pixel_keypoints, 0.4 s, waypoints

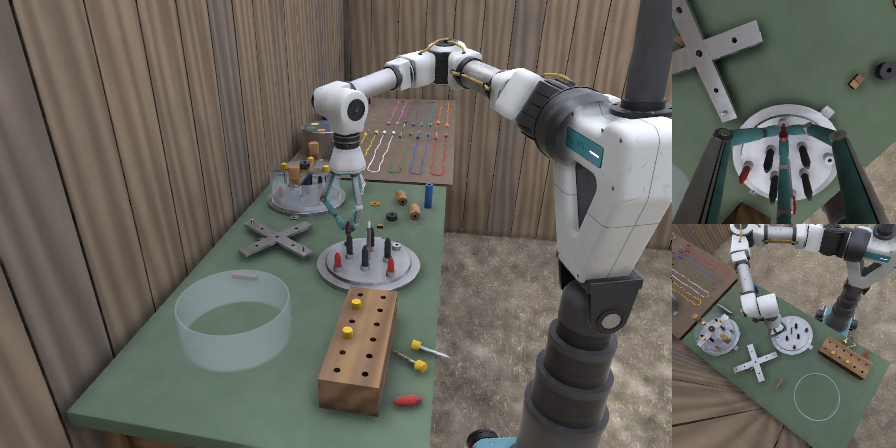R 30 4 1211, 3 89 45, 100 1 -8, 10, tips 0 -12 198, 9 5 199, -10 6 199. Base. Camera 625, -2 -89 -45

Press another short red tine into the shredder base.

R510440504507507504515507504t500512496i483491493m518490492 B500499500
